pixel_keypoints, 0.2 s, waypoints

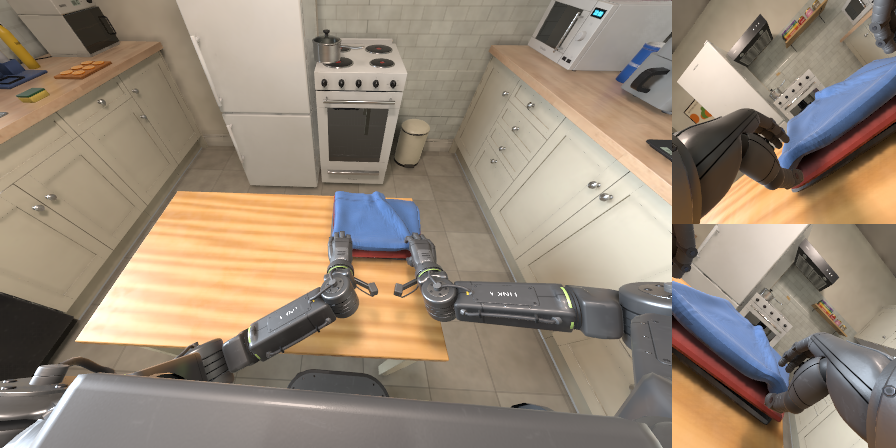R 212 77 655, 2 9 100, 3 -100 9, 39, tips 12 13 105, 18 65 105, 3 65 105, -11 66 102, -24 67 92. L 27 74 659, 2 10 100, -3 99 -10, 39, tips 12 -13 105, 18 -65 105, 3 -66 105, -11 -66 102, -24 -67 92. Base. Head 4 52. Camera 643, 0 -61 -79

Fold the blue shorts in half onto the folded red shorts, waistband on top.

R587544488572559489572524491t500499500i500500500m500500500r500500500l500499500 L509541489508557490508522491t500501500i500500500m500500500r500500500l500501500 B500500500 E499500
